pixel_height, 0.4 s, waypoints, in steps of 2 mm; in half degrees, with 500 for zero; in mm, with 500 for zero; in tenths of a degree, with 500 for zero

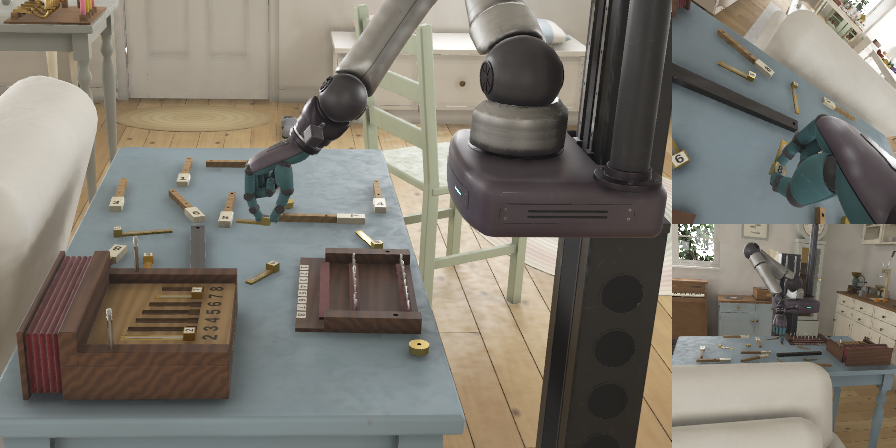R -102 596 1570, -4 100 0, -99 -4 16, 2, tips 15 34 124, 16 59 125, 7 44 64, -10 41 57, -21 41 52. Base. Camera 1431, 1 36 93, 100 -2 0

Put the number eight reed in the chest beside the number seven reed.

R243199449495490506498t501510497i501490497m500501498r500500499l500500500 B500499500
